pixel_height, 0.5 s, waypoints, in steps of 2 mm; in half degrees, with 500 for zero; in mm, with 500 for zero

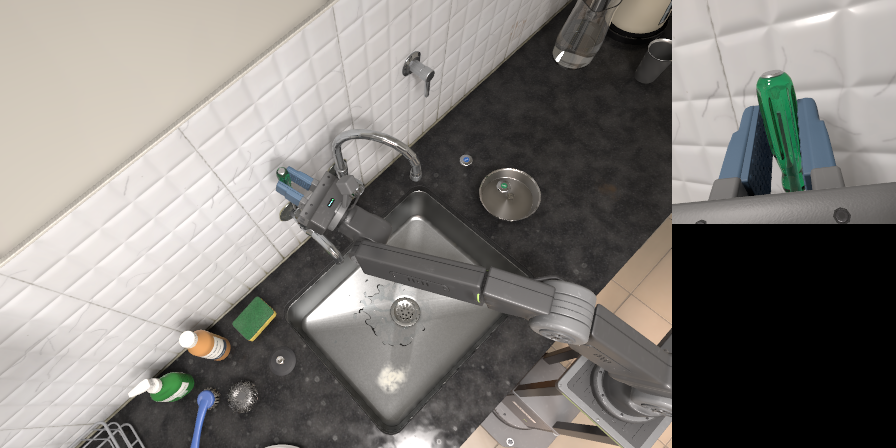R -181 657 367, -81 -36 46, 49 -1 87, 21. Camera 1914, -13 91 39, 99 14 0

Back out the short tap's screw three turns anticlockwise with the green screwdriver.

R285182629499571500479
